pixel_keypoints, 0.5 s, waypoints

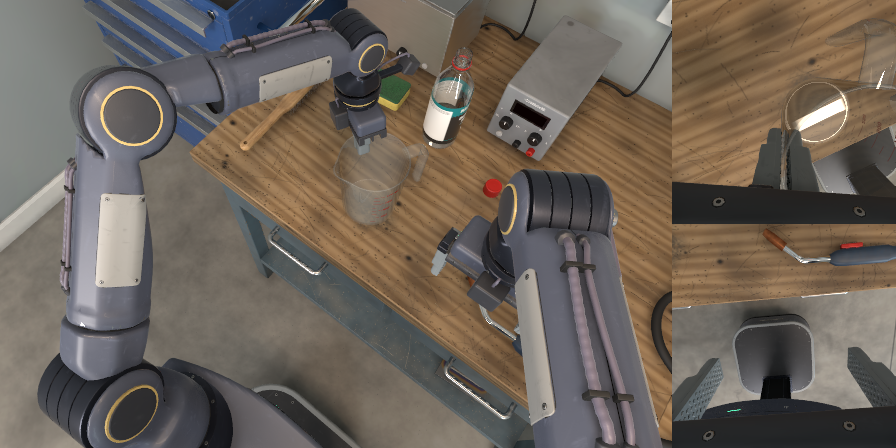R 178 86 601, 0 43 90, 78 56 -27, 110. L 45 -139 851, 9 47 88, 35 81 -47, 5. Camera 1683, 0 -43 -90

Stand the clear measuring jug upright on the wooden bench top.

R674550500 L558301562557376556554363553
